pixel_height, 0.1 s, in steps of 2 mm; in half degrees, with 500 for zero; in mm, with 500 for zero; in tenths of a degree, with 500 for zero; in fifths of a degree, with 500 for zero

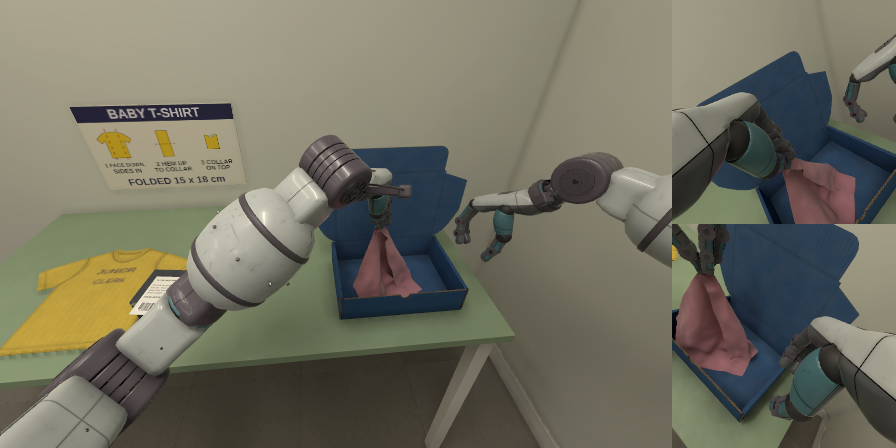R 329 437 539, -17 98 -8, -43 0 90, 50, tips 21 23 153, 30 93 154, 5 92 155. L 102 362 537, 23 95 19, -27 25 -93, 0, tips 19 -51 153, 31 -59 154, 7 -62 155. Base. Head -5 35. Camera 1380, 0 57 82, 100 0 0

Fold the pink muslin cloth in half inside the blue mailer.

R474243474497503507501t500500500i500500500m500500500 L380209522502500495500t506471488i497518492m500511494
